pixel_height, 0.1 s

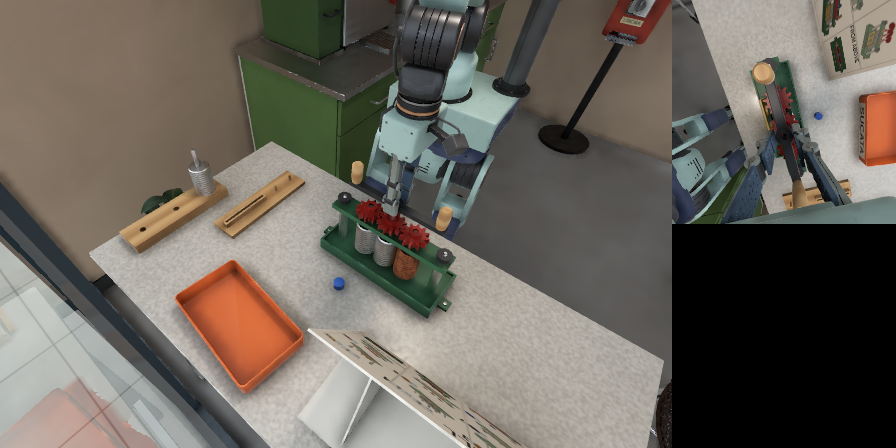R 125 458 475, 0 100 -1, -63 -1 -78, 28. Base. Camera 671, 2 75 67, 100 -2 0

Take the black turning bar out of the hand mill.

R404192235500500500473
